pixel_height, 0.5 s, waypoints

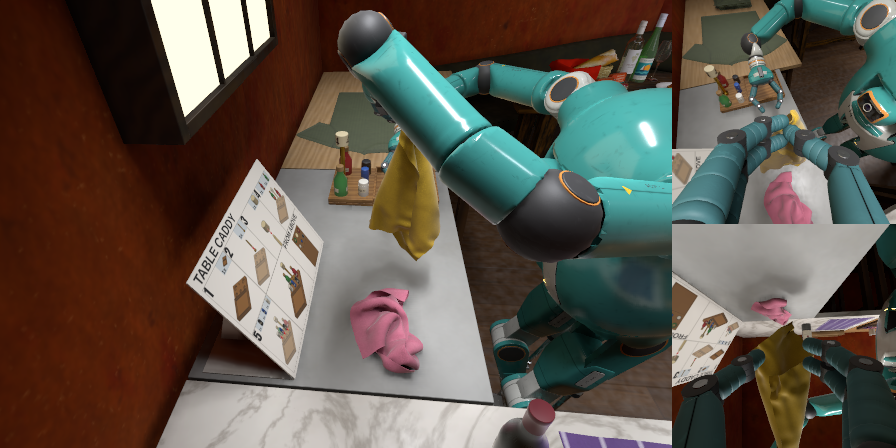R 157 530 861, -9 46 -88, 99 0 -10, 40, tips 0 -29 145, 12 28 147, -12 28 146. L 115 277 681, 35 68 65, 88 -1 -47, 0, tips 0 8 145, 12 -3 147, -12 -3 146. Base. Camera 711, -2 61 79, 100 4 0

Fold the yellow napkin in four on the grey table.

R404180181500500500499t500499500i500501500m500500500 L404115429463500519500t500486493i500511495m500511495
